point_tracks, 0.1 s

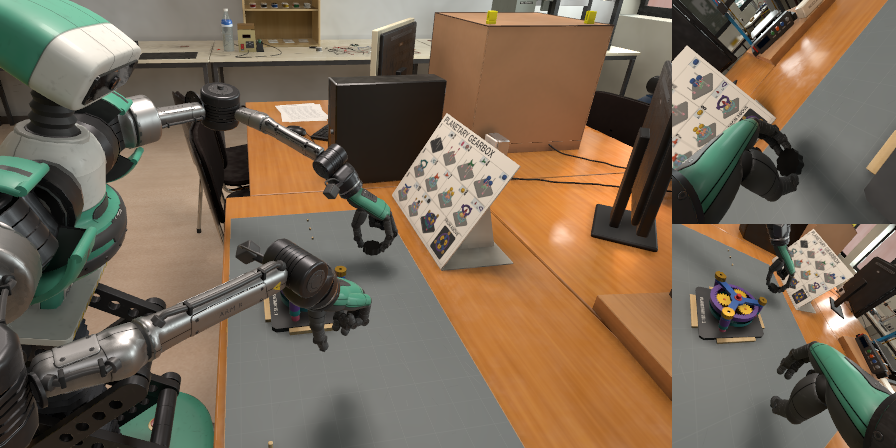R -6 176 743, -2 87 49, 57 -40 72, 33, tips 14 23 124, 24 71 125, 7 71 125, -10 40 66, -22 39 59. L 86 47 1098, -1 87 49, -99 -8 13, 36, tips 15 -20 124, 24 -71 125, 6 -71 125, -9 -40 61, -21 -40 55. Base. Camera 1377, 2 -87 -49
0: (332.5, 272.0, 0.684)
1: (321.6, 343.1, 0.724)
2: (340.7, 324.3, 0.762)
3: (0.014, 0.023, 0.124)
4: (0.024, 0.071, 0.125)
5: (0.007, 0.071, 0.125)
6: (-0.010, 0.040, 0.066)
7: (-0.022, 0.039, 0.059)
10: (374.0, 196.9, 1.040)
11: (359.8, 241.7, 1.102)
12: (383.3, 243.7, 1.095)
13: (0.015, -0.020, 0.124)
14: (0.024, -0.071, 0.125)
15: (0.006, -0.071, 0.125)
16: (-0.009, -0.040, 0.061)
17: (-0.021, -0.040, 0.055)
base: (0.000, 0.000, 0.000)

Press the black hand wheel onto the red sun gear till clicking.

0: (332.4, 272.1, 0.684)
1: (321.5, 343.1, 0.724)
2: (340.6, 324.4, 0.762)
5: (0.006, 0.071, 0.125)
6: (-0.010, 0.040, 0.065)
7: (-0.021, 0.039, 0.060)
10: (360.1, 191.5, 0.994)
11: (349.4, 238.5, 1.057)
12: (367.1, 240.6, 1.049)
13: (0.016, -0.033, 0.122)
14: (0.023, -0.063, 0.124)
15: (0.006, -0.064, 0.123)
16: (-0.009, -0.040, 0.059)
17: (-0.021, -0.040, 0.054)
